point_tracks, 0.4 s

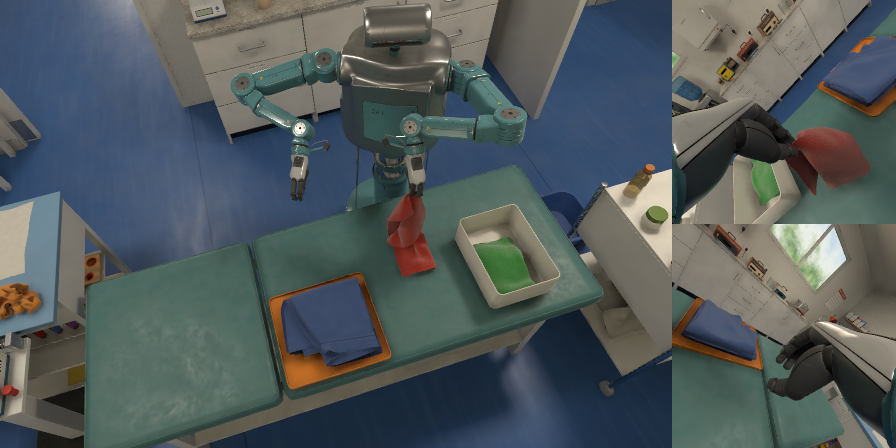R -124 -104 1616, -2 82 57, -22 56 -80, 26, tips 15 27 124, 21 67 126, 4 68 125. L 254 -107 1513, 7 57 82, -18 -80 57, 0, tips 15 -40 125, 21 -54 127, 4 -55 126. Base. Camera 2253, -7 -54 -84
0: (298.8, 163.1, 1.548)
1: (301.6, 190.3, 1.635)
2: (297.9, 196.9, 1.598)
3: (0.015, 0.027, 0.124)
4: (0.021, 0.067, 0.126)
5: (0.004, 0.068, 0.125)
10: (414.4, 166.2, 1.414)
11: (411.0, 188.2, 1.519)
12: (412.7, 192.8, 1.507)
13: (0.015, -0.040, 0.125)
14: (0.021, -0.054, 0.127)
15: (0.004, -0.055, 0.126)
base: (0.000, 0.000, 0.000)

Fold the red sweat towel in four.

0: (298.7, 163.1, 1.547)
1: (301.5, 190.3, 1.634)
2: (297.9, 196.8, 1.597)
3: (0.015, 0.026, 0.124)
4: (0.021, 0.067, 0.125)
10: (418.8, 165.2, 1.373)
11: (415.2, 188.2, 1.477)
12: (417.0, 192.9, 1.465)
13: (0.019, -0.075, 0.107)
14: (0.019, -0.029, 0.115)
15: (0.005, -0.042, 0.120)
